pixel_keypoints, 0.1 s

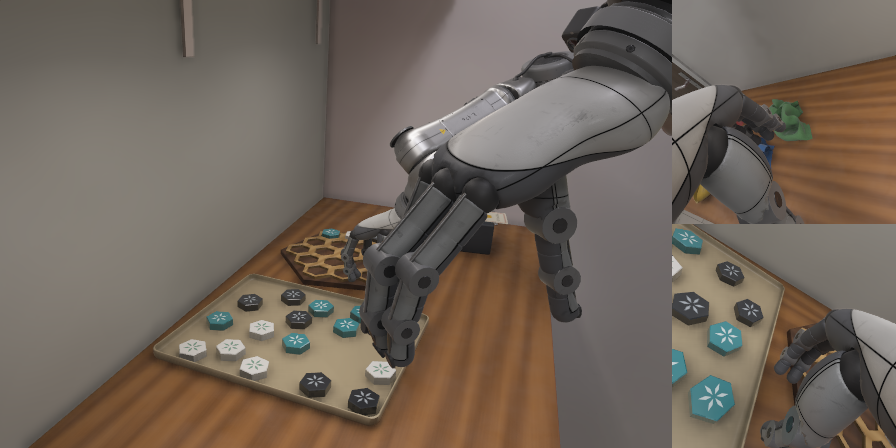R 63 100 1022, -4 93 36, -84 -23 49, 48, tips 13 19 134, 25 83 136, 7 83 135, -10 44 71. L 85 51 333, -4 93 36, 95 -8 31, 104, tips 9 10 133, 25 -112 135, 6 -113 135, -11 -113 131. Base. Camera 514, 4 -93 -36

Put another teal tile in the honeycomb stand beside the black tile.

R533505464548604466510590463t500500500i500500500r500500499 L667328501720605501544643501 B500500500
